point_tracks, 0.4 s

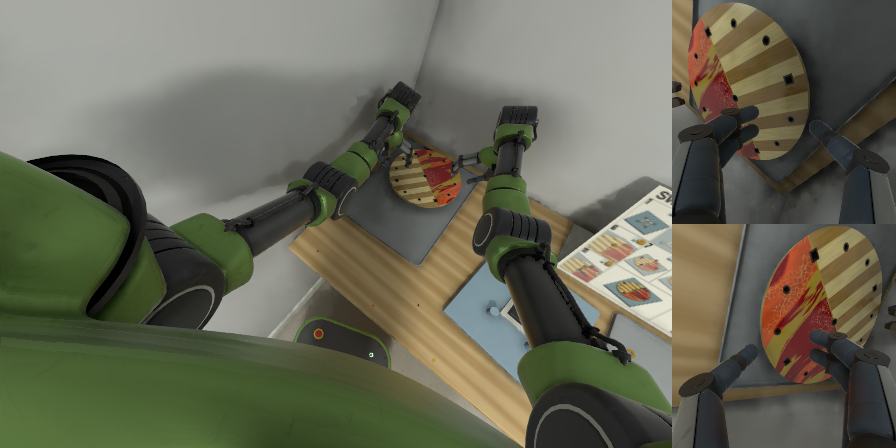R 424 -161 855, -40 31 86, -88 -40 -27, 55, tips 0 -37 145, 12 36 147, -12 36 147. L 208 -213 881, 41 51 76, -87 -1 48, 55, tips 0 37 145, 12 -36 147, -12 -36 147. Base. Camera 1615, 0 -46 -89
0: (495.7, 155.4, 0.752)
1: (470.0, 179.8, 0.865)
2: (453.3, 169.7, 0.845)
3: (0.000, -0.037, 0.145)
4: (0.012, 0.036, 0.147)
5: (-0.012, 0.036, 0.147)
10: (386.3, 134.4, 0.790)
11: (384.7, 162.4, 0.899)
12: (406.3, 160.2, 0.862)
13: (0.000, 0.037, 0.145)
14: (0.012, -0.036, 0.147)
15: (-0.012, -0.036, 0.147)
base: (0.000, 0.000, 0.000)

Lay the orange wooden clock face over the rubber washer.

0: (490.2, 161.1, 0.775)
1: (466.0, 184.1, 0.888)
2: (449.5, 174.4, 0.868)
4: (0.012, 0.035, 0.147)
10: (385.1, 140.7, 0.814)
11: (383.7, 167.2, 0.923)
12: (404.8, 165.2, 0.886)
